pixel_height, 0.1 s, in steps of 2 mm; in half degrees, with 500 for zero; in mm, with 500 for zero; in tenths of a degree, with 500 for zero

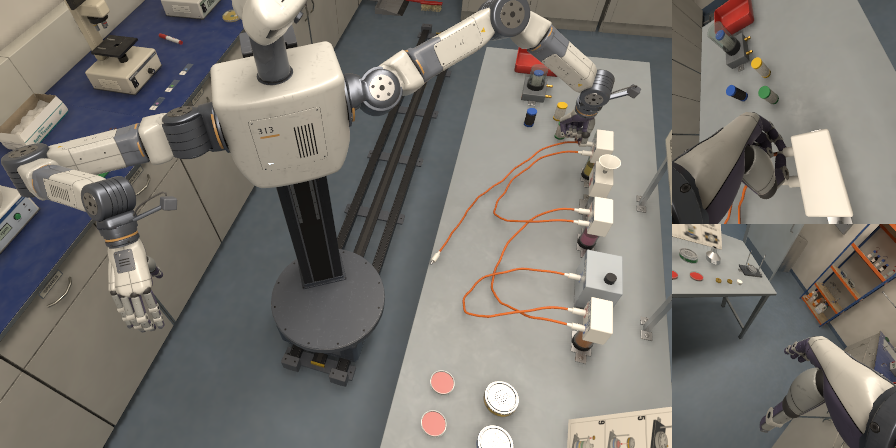R -441 812 475, 0 100 0, 20 0 -98, 96, tips 15 -12 123, 21 106 124, 4 106 125, -13 107 122, -28 104 102. L 613 1031 1038, 7 91 -40, 0 -40 -92, 0, tips 12 -40 105, 19 -56 108, 7 -44 64, -10 -42 57, -22 -41 52. Base. Camera 1928, -8 78 61, 100 10 0

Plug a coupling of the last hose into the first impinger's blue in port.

R158298558500500500500 L579146447500501500508t505511503i499491499m500500506r500502509l501502506 B500500500
